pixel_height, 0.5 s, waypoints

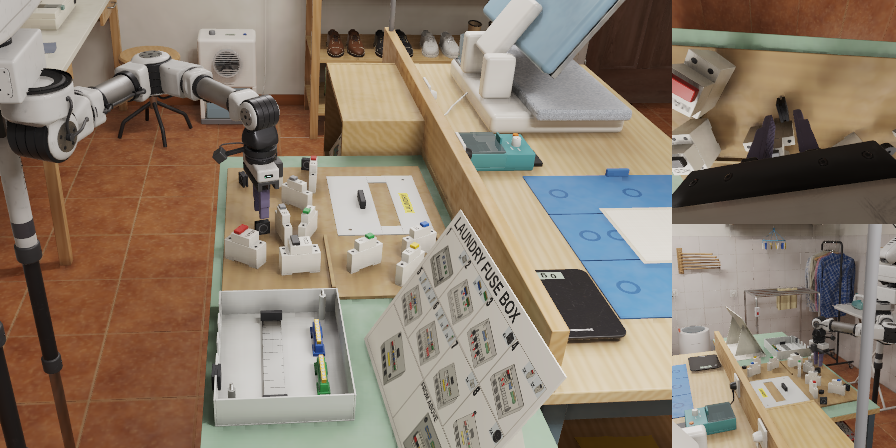R -130 812 1460, 1 100 0, -37 0 93, 27. Base. Camera 881, 2 50 87, 100 -4 0

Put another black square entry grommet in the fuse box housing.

R260221037500499500500 B500500500
